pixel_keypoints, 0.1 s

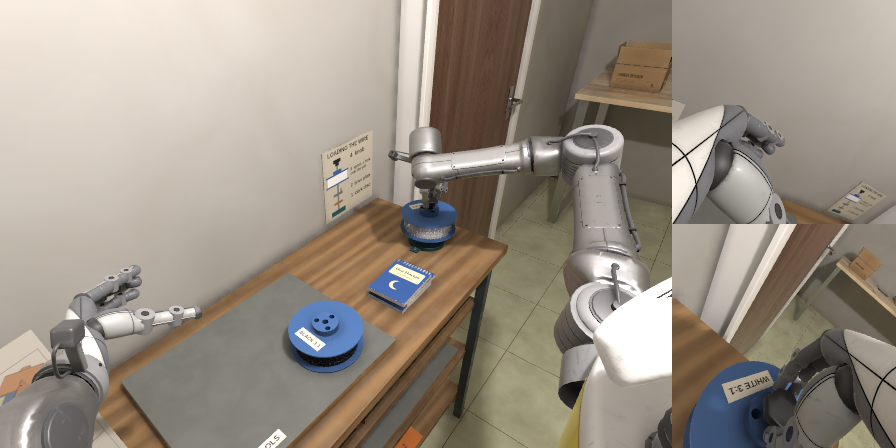R 267 -68 1195, 3 84 54, 56 -46 69, 36, tips 14 24 134, 26 76 135, 7 77 135, -11 46 60. L -233 90 554, 53 -24 81, 84 26 -47, 104, tips 9 10 133, 25 -112 135, 7 -113 135, -11 -113 131. Base. Camera 1599, -4 -84 -54

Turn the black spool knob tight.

R596405501587466510598460492t501522494i499491498m499490497r500500500 L228661500355625500296578500 B500500500
